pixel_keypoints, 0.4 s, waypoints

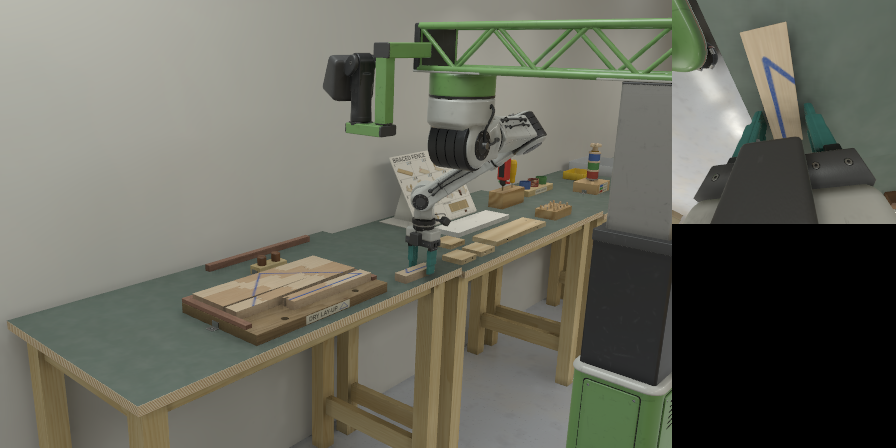R 257 130 2028, -1 97 26, -71 -19 68, 56. Base. Camera 677, 1 -97 -26

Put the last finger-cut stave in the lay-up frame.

R586508500589566507579563493 B500500500
